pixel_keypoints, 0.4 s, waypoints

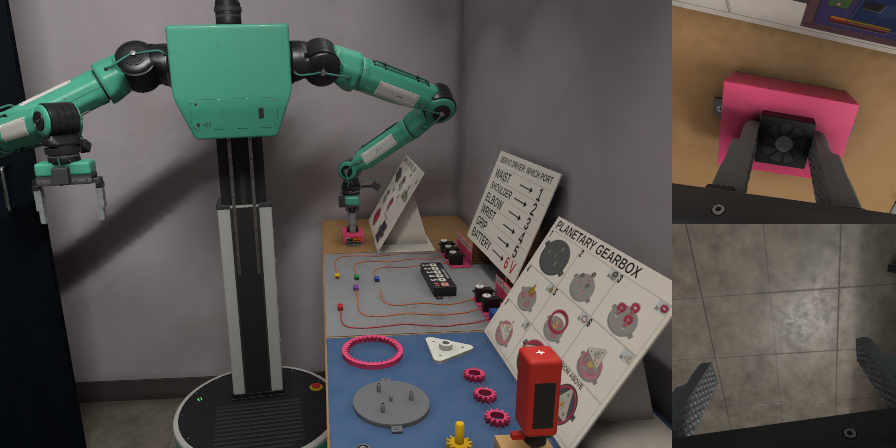R -574 -17 1185, 3 96 26, 99 -7 13, 110. L 58 12 1923, 4 96 27, 3 27 -96, 39. Base. Camera 563, -3 -97 -26

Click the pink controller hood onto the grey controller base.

R230406500 L514454501516507497515499503 B500500500
